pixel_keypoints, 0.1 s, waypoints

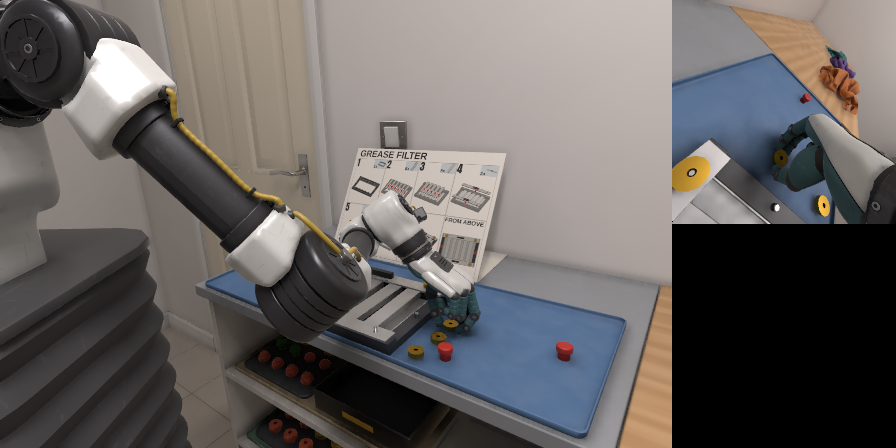R 206 176 767, 7 95 30, 86 9 -49, 21, tips 15 27 124, 24 64 126, 6 63 126, -10 40 66, -21 39 59. Base. Camera 1284, -7 -95 -30

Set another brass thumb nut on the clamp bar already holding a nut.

R614551498607641493620645504t503526491i498487496m500487495r500500495l501501496 B500500500
